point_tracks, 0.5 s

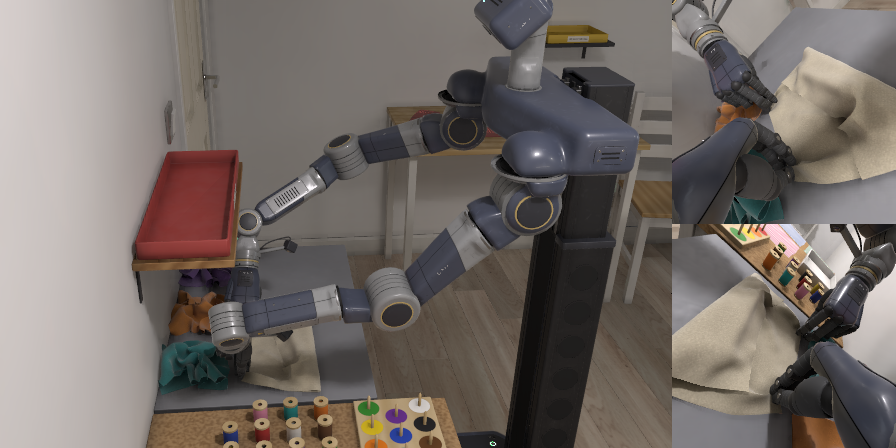R -196 237 1603, -6 91 40, 5 40 -91, 0, tips 16 44 125, 24 49 125, 8 47 126, -9 40 59, -21 40 54. L -197 308 1464, -6 88 48, 6 48 -88, 0, tips 16 -46 122, 24 -57 125, 6 -51 123, -10 -43 56, -22 -42 51. Base. Camera 942, 0 -90 -44
0: (249.8, 280.7, 1.555)
1: (249.4, 324.7, 1.612)
2: (248.9, 329.4, 1.594)
3: (0.016, 0.044, 0.125)
4: (0.024, 0.049, 0.125)
5: (0.008, 0.047, 0.126)
6: (-0.009, 0.040, 0.059)
7: (-0.021, 0.040, 0.054)
10: (240.0, 324.4, 1.407)
11: (240.1, 374.1, 1.455)
12: (240.6, 367.8, 1.473)
13: (0.016, -0.046, 0.122)
14: (0.024, -0.057, 0.125)
15: (0.006, -0.051, 0.123)
16: (-0.010, -0.043, 0.056)
17: (-0.022, -0.042, 0.051)
base: (0.000, 0.000, 0.000)

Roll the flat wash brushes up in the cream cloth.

0: (251.3, 278.7, 1.552)
1: (250.0, 322.9, 1.609)
2: (249.7, 327.6, 1.591)
3: (0.018, 0.068, 0.115)
4: (0.020, 0.037, 0.120)
5: (0.004, 0.037, 0.120)
6: (-0.010, 0.042, 0.056)
7: (-0.021, 0.041, 0.052)
10: (242.8, 321.2, 1.403)
11: (241.6, 371.2, 1.452)
12: (242.0, 364.8, 1.469)
13: (0.017, -0.059, 0.116)
14: (0.022, -0.047, 0.122)
15: (0.005, -0.047, 0.121)
17: (-0.021, -0.041, 0.052)
